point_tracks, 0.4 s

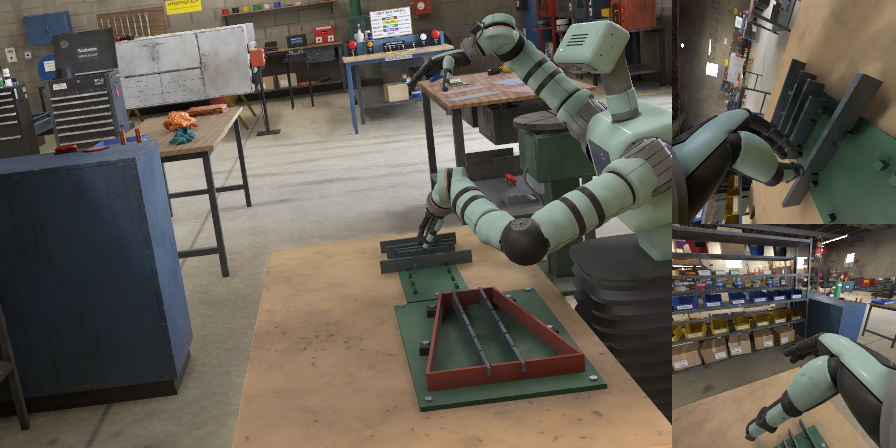R 213 -318 1952, -48 83 -28, -72 -19 67, 81, tips 13 -10 103, 18 89 104, 3 90 105. L 212 45 2017, -31 91 29, 3 32 -95, 17, tips 13 -24 105, 17 -54 106, 3 -54 105. Base. Camera 646, -13 -96 -25
0: (450.3, 44.7, 1.985)
1: (445.0, 86.9, 1.919)
2: (410.4, 83.4, 1.986)
3: (0.013, -0.010, 0.103)
4: (0.018, 0.089, 0.104)
5: (0.003, 0.090, 0.105)
10: (441.4, 195.8, 1.982)
11: (425.1, 244.6, 1.999)
12: (423.0, 239.3, 2.034)
13: (0.013, -0.024, 0.105)
14: (0.017, -0.054, 0.106)
15: (0.003, -0.054, 0.105)
base: (0.000, 0.000, 0.000)

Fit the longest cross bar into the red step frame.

0: (450.4, 44.7, 1.985)
1: (445.0, 86.9, 1.918)
2: (410.5, 83.3, 1.986)
10: (442.4, 202.7, 1.985)
11: (426.1, 251.4, 2.003)
12: (424.0, 245.9, 2.038)
15: (0.003, -0.054, 0.106)
